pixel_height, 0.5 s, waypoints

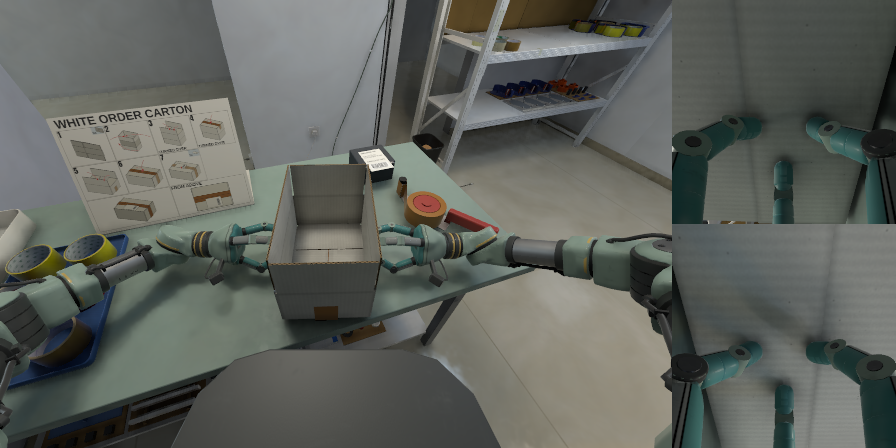R 89 464 381, -100 0 1, 1 -87 49, 44, tips 0 -30 147, 26 15 147, -26 15 147. L -127 464 383, 100 0 0, 0 86 -50, 44, tips 0 30 146, 26 -15 147, -26 -15 147. Base. Head 0 46. Camera 551, 0 72 69, 100 0 0

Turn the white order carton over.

R372246082499499499504t500500500i503502501m498502501 L281245083500501500501t500500500i500499501m500499501 B500500499 E501500
